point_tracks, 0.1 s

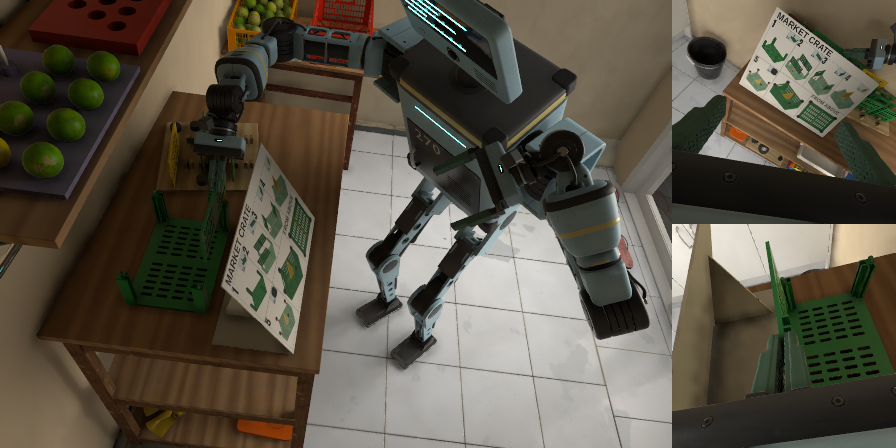R -283 -86 1220, -11 99 -2, -99 -11 -3, 4. L 213 -51 979, -85 37 38, -19 -88 43, 110. Base. Camera 1145, 10 -63 -77
0: (220.1, 135.5, 1.222)
1: (219.3, 186.9, 1.220)
2: (208.9, 185.7, 1.219)
10: (510.4, 169.8, 0.934)
11: (438.6, 166.9, 1.007)
12: (458.2, 226.4, 0.951)
base: (0.000, 0.000, 0.000)

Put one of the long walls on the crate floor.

0: (217.1, 146.1, 1.201)
1: (214.6, 198.3, 1.199)
2: (205.8, 197.2, 1.198)
10: (510.6, 169.8, 0.934)
11: (438.7, 166.9, 1.008)
12: (458.2, 226.4, 0.951)
